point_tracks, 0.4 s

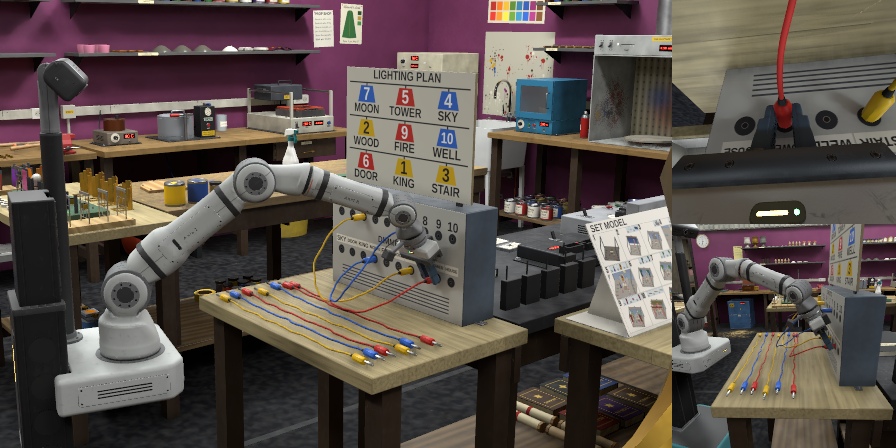R 249 141 2236, 39 79 48, -62 -17 77, 16. Base. Camera 1587, 0 -98 -22
0: (414.7, 241.4, 2.178)
1: (435.4, 278.7, 2.222)
2: (425.6, 275.6, 2.250)
base: (0.000, 0.000, 0.000)

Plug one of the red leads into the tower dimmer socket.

0: (414.6, 241.6, 2.175)
1: (436.9, 279.3, 2.215)
2: (423.7, 275.0, 2.253)
